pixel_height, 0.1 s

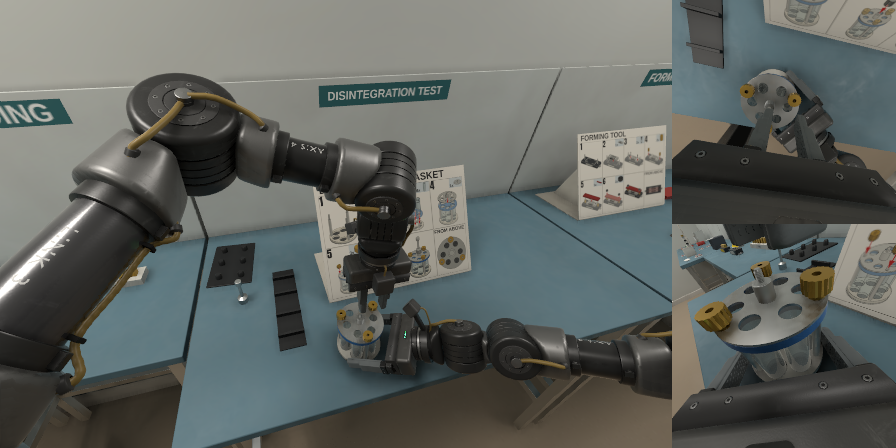R 53 567 338, -88 39 28, 31 0 95, 95. L 72 451 346, 0 100 -1, 97 0 24, 31. Base. Camera 584, 0 59 80, 100 0 0

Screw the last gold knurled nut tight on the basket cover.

R359339016500500500490 L372298127500439501500 B500500500
